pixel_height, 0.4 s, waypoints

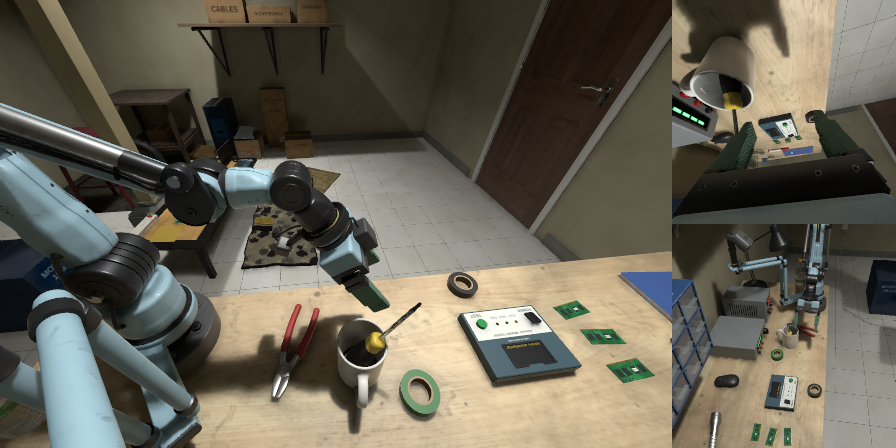R 63 326 253, 54 84 1, -3 1 100, 82. Camera 477, 0 63 77, 100 0 0

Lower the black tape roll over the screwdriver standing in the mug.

R437266105500501526500
